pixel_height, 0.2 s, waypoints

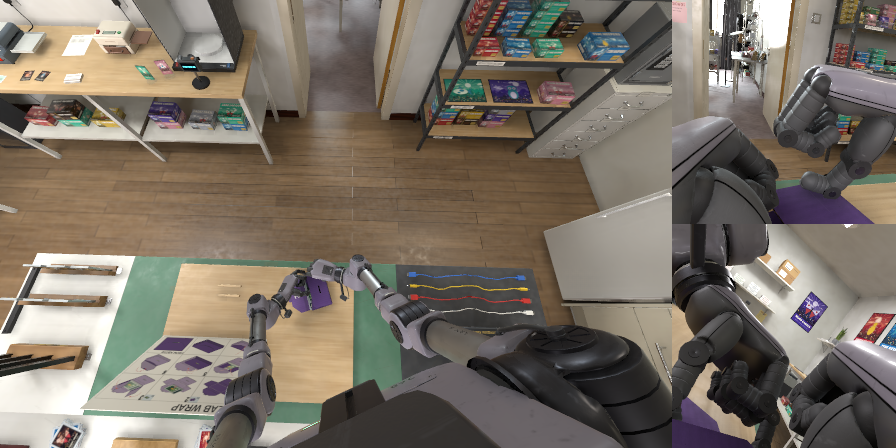R -114 968 119, -58 80 14, -78 -60 19, 8, tips 15 18 108, 22 42 64, 5 40 64, -11 38 59, -27 36 54. L -115 988 82, 70 70 14, 4 17 -99, 13, tips 17 -13 123, 22 -42 64, 5 -40 63, -14 -80 122, -27 -36 54. Base. Camera 1026, 0 94 33, 100 0 0

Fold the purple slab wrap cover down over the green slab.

R308272057500500501501t500500500i500500500m500500500r500499501l500499500 L308281038500500500497t500496498i500500500m500500500r500500500l500500500 B500500500
